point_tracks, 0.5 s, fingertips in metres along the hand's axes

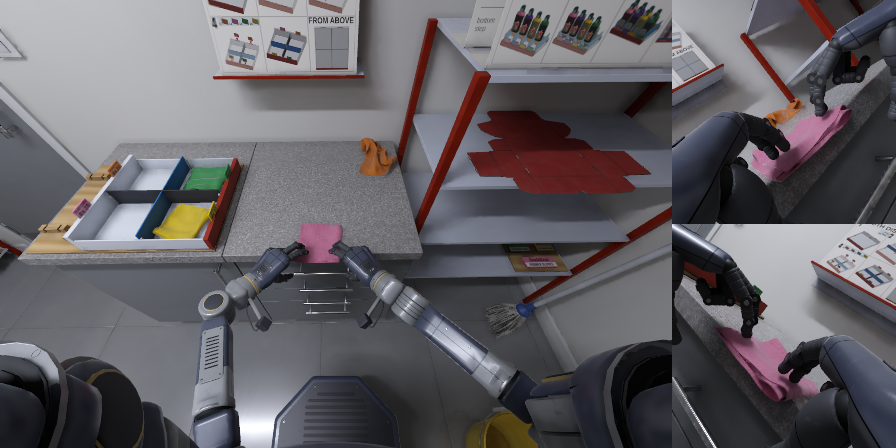R 16 113 721, -41 9 91, -50 -86 -14, 74, tips 15 1 125, 24 91 126, 6 90 125, -9 41 66, -21 39 60. L -115 114 721, 43 4 90, -47 86 18, 73, tips 14 -1 124, 24 -89 126, 6 -89 126, -10 -40 66, -21 -39 59. Base. Head 0 52. Camera 636, 0 -61 -79
0: (361.5, 264.5, 0.612)
1: (348.5, 275.1, 0.728)
2: (332.6, 248.1, 0.714)
3 thumb: (0.015, 0.001, 0.125)
4 index: (0.024, 0.091, 0.126)
5 middle: (0.006, 0.090, 0.125)
6 ring: (-0.009, 0.041, 0.066)
7 little: (-0.021, 0.039, 0.060)
10: (268.1, 267.0, 0.613)
11: (288.9, 275.3, 0.730)
12: (302.9, 248.7, 0.713)
13 thumb: (0.014, -0.001, 0.124)
14 index: (0.024, -0.089, 0.126)
15 middle: (0.006, -0.089, 0.126)
16 ring: (-0.010, -0.040, 0.066)
17 little: (-0.021, -0.039, 0.059)
base: (0.000, 0.000, 0.000)
head: (0.000, 0.908)

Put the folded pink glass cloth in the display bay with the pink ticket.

0: (356.9, 256.1, 0.621)
1: (343.9, 266.3, 0.736)
2: (330.0, 242.8, 0.724)
3 thumb: (0.015, 0.006, 0.125)
4 index: (0.024, 0.085, 0.126)
5 middle: (0.006, 0.084, 0.126)
6 ring: (-0.010, 0.041, 0.065)
7 little: (-0.021, 0.039, 0.059)
10: (272.8, 259.1, 0.621)
11: (293.8, 266.4, 0.737)
12: (305.5, 244.3, 0.722)
13 thumb: (0.015, -0.010, 0.125)
14 index: (0.024, -0.086, 0.125)
15 middle: (0.006, -0.084, 0.125)
16 ring: (-0.010, -0.040, 0.065)
